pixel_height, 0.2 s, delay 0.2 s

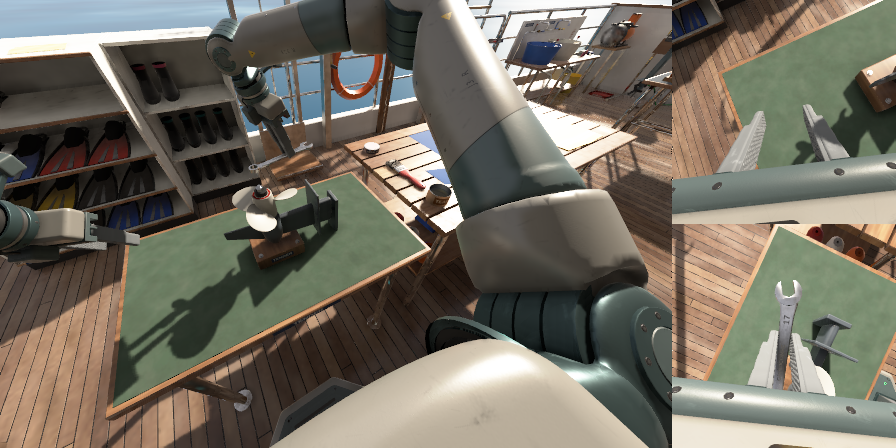R -139 330 593, 23 94 24, 71 1 -70, 17. L -466 377 295, -10 85 52, 98 0 19, 54. Base. Camera 601, 0 73 68, 100 0 0

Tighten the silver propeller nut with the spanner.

R307162188500517500483 L115241225500500500500 B500500500
